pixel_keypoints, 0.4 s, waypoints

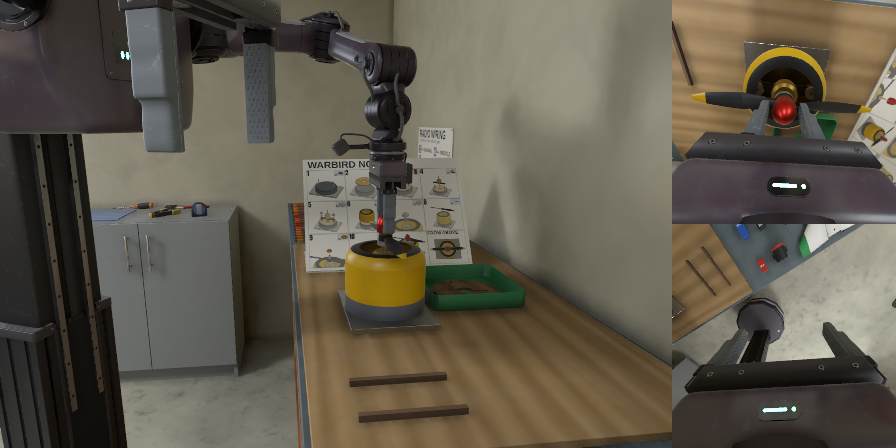R -78 -64 318, 1 98 21, -30 21 -93, 110. L 93 0 877, 0 98 21, -10 -21 97, 42. Base. Camera 374, -1 -98 -21

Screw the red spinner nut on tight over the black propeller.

R373104501427355500323360500 L549402500544495487553501514 B500500500
